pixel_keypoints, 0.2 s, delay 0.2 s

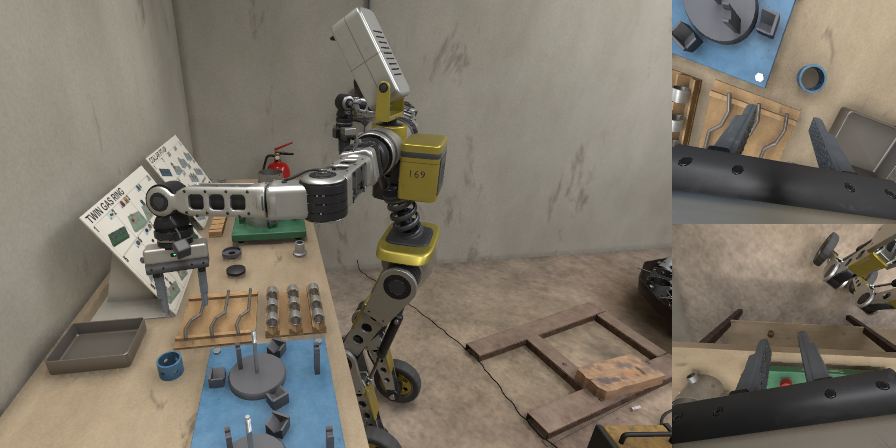R 32 -271 1543, -1 92 40, 42 37 -83, 33. L -300 155 764, 5 97 24, -96 12 -27, 63. Base. Camera 571, 1 -92 -40

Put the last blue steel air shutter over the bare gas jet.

R507354501505397501510401501 L317571447308673430354647465 B500500500
